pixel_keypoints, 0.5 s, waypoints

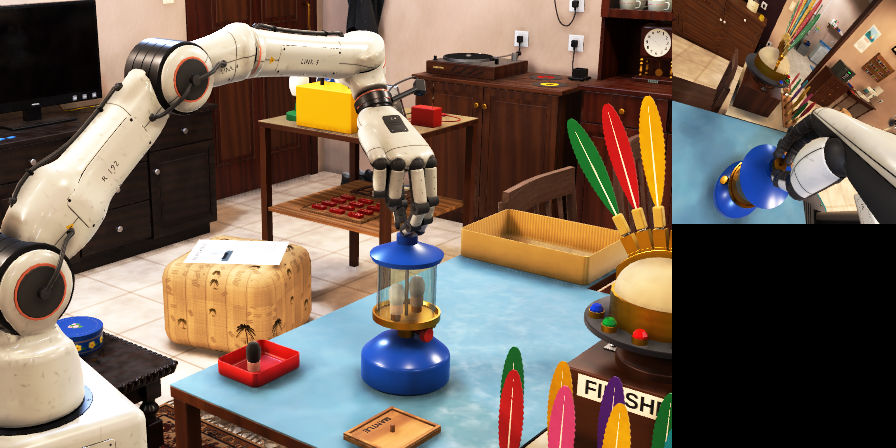R 119 -5 1675, 0 96 29, 45 26 -86, 16, tips 22 47 176, 35 85 178, 9 84 177, -14 60 79, -31 59 72. Camera 1549, 0 -96 -29

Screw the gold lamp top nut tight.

R571389500563489500577498498t499498500i500502500m500501500r501500500l501499501
